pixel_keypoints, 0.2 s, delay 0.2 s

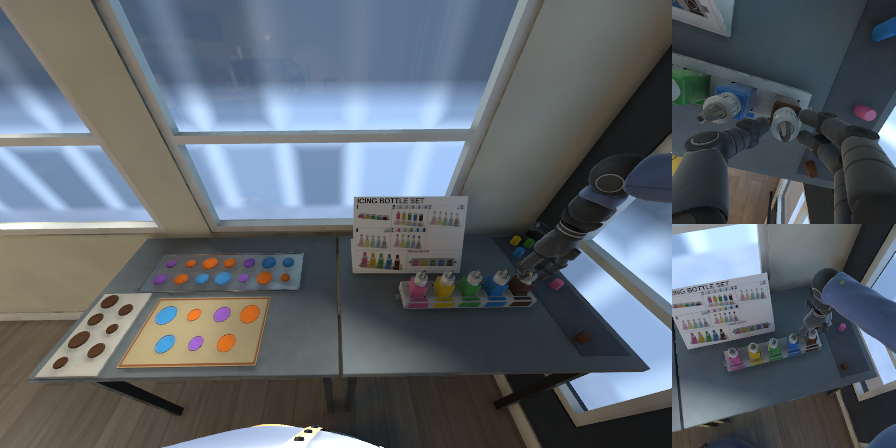R 628 159 722, 1 75 66, 97 -16 16, 37, tips 0 -30 176, 15 29 178, -15 29 178. Base. Camera 1527, -1 -75 -66

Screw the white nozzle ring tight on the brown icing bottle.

R716534501686574502698570499t500504501i500494500m500496501 B500500500
